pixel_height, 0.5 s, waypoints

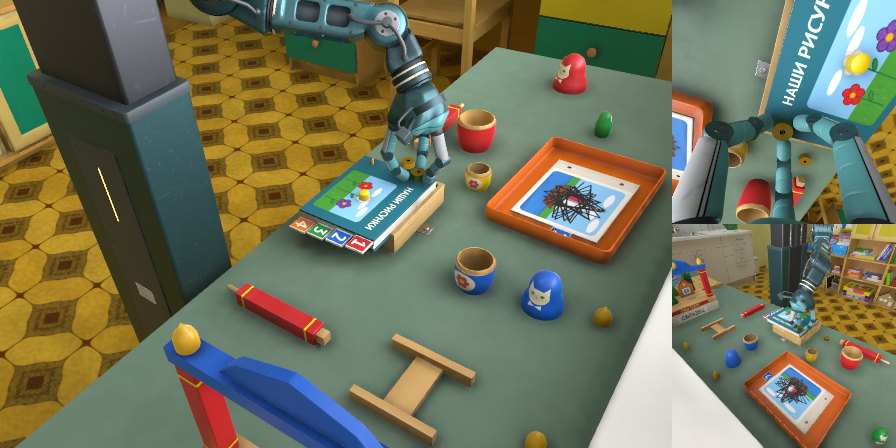R 96 595 872, 0 100 0, -65 0 76, 29, tips 0 -24 152, 19 11 152, -19 11 152. Base. Camera 670, -5 63 78, 100 7 0

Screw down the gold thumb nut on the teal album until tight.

R416169074500500500507t500499500i504502500m497503500 B500500500
